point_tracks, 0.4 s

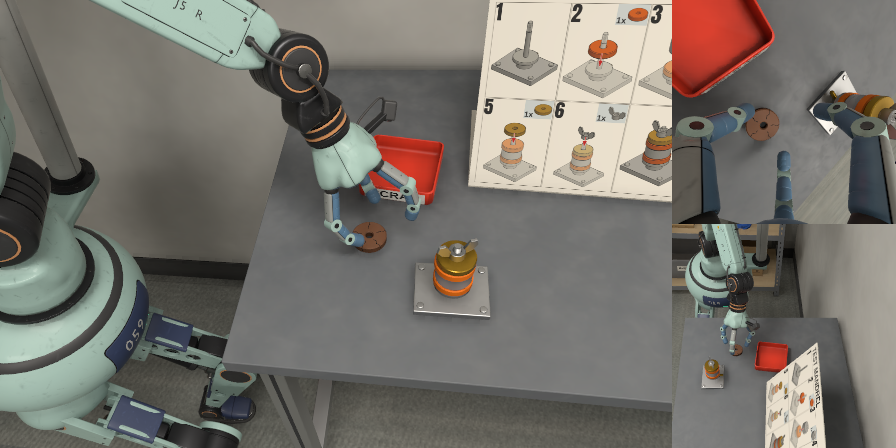R 61 -14 733, 46 66 59, 14 61 -78, 76, tips 0 -46 146, 40 23 147, -40 23 146. Base. Camera 624, -9 -63 -77
0: (339.7, 150.2, 0.662)
1: (372.1, 194.2, 0.771)
2: (385.8, 234.7, 0.696)
3: (0.000, -0.046, 0.146)
4: (0.040, 0.023, 0.147)
5: (-0.040, 0.023, 0.146)
base: (0.000, 0.000, 0.000)

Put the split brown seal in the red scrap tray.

0: (322.0, 157.0, 0.683)
1: (356.6, 198.4, 0.792)
2: (369.2, 237.9, 0.717)
3: (0.000, -0.045, 0.146)
5: (-0.040, 0.023, 0.147)
